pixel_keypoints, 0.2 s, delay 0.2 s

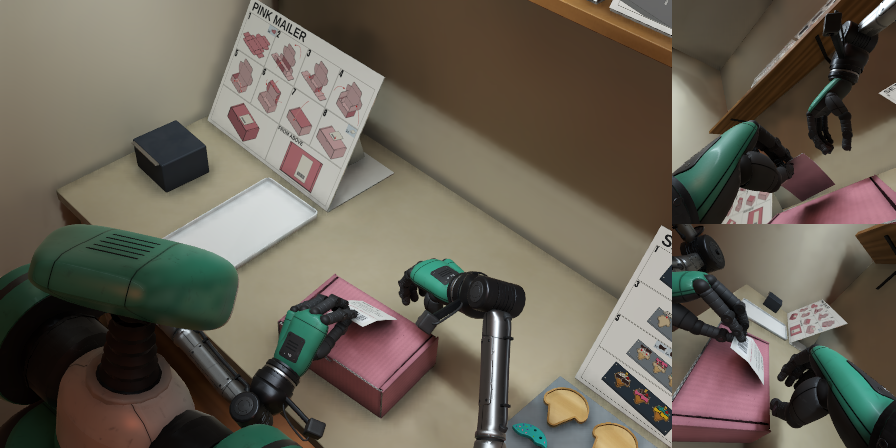R 131 137 1479, -16 55 82, -50 -76 42, 26, tips 15 27 124, 21 68 125, 4 67 125, -12 68 122, -28 70 110. L 18 150 1464, 62 -26 74, -13 90 42, 0, tips 15 -42 124, 21 -52 126, 4 -54 125, -12 -50 121, -28 -49 109. Base. Camera 1250, 0 -73 -68

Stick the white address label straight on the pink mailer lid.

R564555521565643507550615513t500500500r500500500l500500500 L470673504515644505519625503t501492497i499506498m500503499r500500500 B500500500
